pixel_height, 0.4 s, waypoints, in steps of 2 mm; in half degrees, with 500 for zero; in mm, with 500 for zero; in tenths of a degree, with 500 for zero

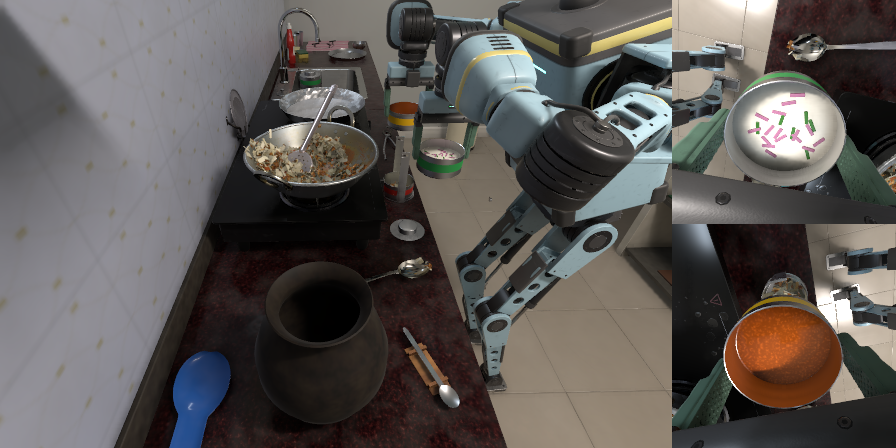R 186 381 966, 0 100 -1, 100 0 3, 93. L 216 364 695, 0 100 0, -100 0 -2, 93. Base. Camera 1453, -1 62 78, 100 1 0

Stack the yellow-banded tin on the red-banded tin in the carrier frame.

R405113531500500500494 L440151545500500500494 B500500500
